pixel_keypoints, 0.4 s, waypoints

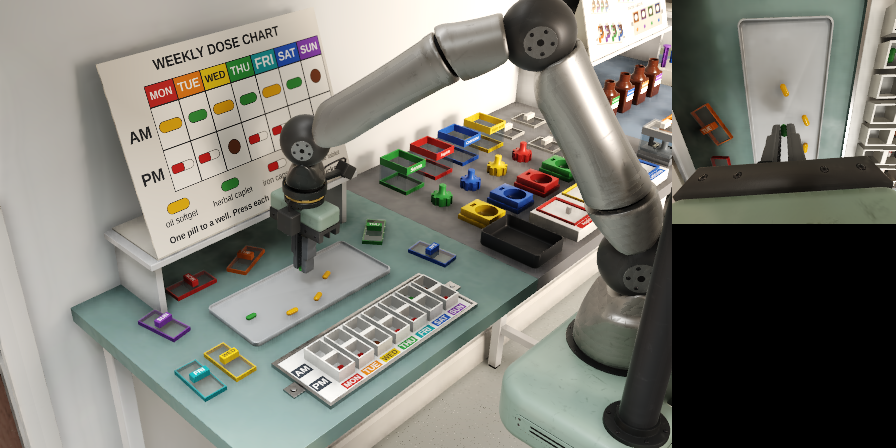R -53 63 1286, -4 84 54, 74 39 -55, 8. Base. Camera 1616, -1 -86 -51

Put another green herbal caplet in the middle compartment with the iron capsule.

R516479450509574450520583451
